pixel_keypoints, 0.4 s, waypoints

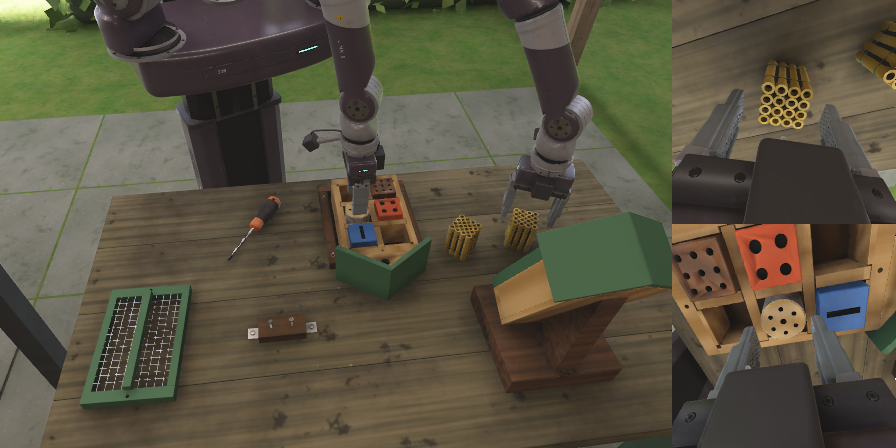R 42 -52 965, 0 70 71, 13 71 -70, 54. L 385 -21 973, -1 70 72, -95 -24 22, 78. Base. Camera 763, 0 -70 -71

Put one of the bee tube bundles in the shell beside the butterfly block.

R522374486517431488523468487 L706422512663483511713499511 B500500500
